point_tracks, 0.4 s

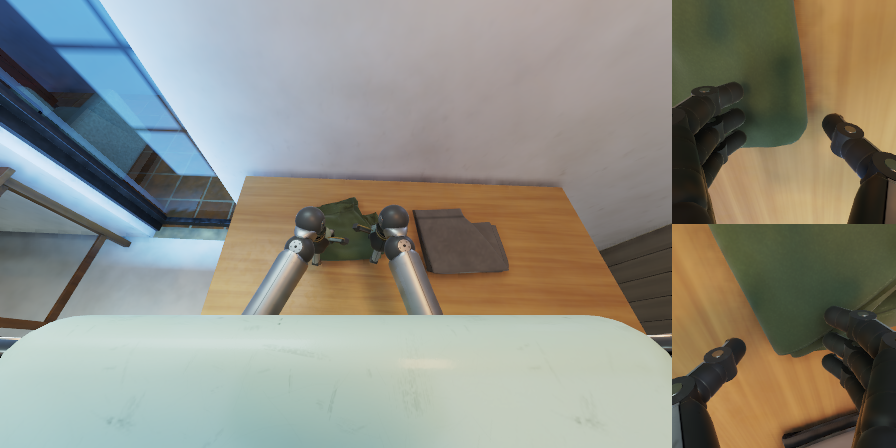R 137 86 795, -5 42 91, 25 -87 42, 65, tips 0 -42 145, 23 41 147, 0 41 147, -23 41 147. L -48 91 788, 8 42 90, -24 89 -39, 65, tips 0 42 145, 23 -41 146, 0 -41 147, -23 -40 146. Base. Head 0 60. Camera 797, 0 -50 -87
0: (381.9, 234.6, 0.686)
1: (371.5, 258.5, 0.777)
2: (375.8, 236.5, 0.812)
3: (0.000, -0.042, 0.145)
4: (0.023, 0.041, 0.147)
5: (0.000, 0.041, 0.147)
6: (-0.023, 0.041, 0.147)
10: (316.2, 236.4, 0.680)
11: (318.2, 260.6, 0.771)
12: (324.5, 237.9, 0.805)
13: (0.000, 0.042, 0.145)
14: (0.023, -0.041, 0.146)
15: (0.000, -0.041, 0.147)
16: (-0.023, -0.040, 0.146)
base: (0.000, 0.000, 0.000)
head: (0.000, 1.049)

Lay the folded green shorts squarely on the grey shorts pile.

0: (379.7, 236.7, 0.710)
1: (369.8, 259.7, 0.801)
2: (374.1, 238.1, 0.836)
10: (317.2, 239.5, 0.703)
11: (319.0, 262.6, 0.795)
12: (325.2, 240.5, 0.828)
13: (0.000, 0.043, 0.145)
16: (-0.023, -0.041, 0.146)
head: (-0.002, 1.048)
